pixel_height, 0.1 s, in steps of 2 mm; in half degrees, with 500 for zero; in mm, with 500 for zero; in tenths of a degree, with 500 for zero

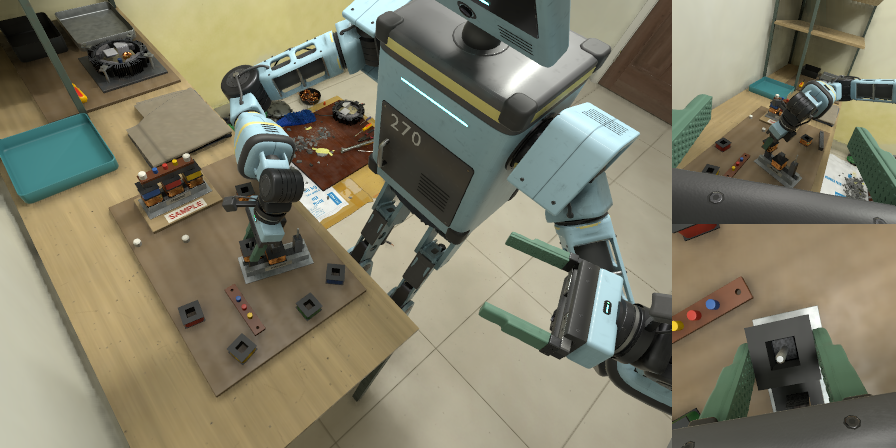R -122 782 483, -34 93 -14, -38 0 92, 46. L 252 404 228, -86 7 51, 51 1 86, 110. Base. Camera 1709, 8 81 58, 100 -10 0

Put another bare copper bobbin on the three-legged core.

R251248461500500500489 L504274653 B500500500
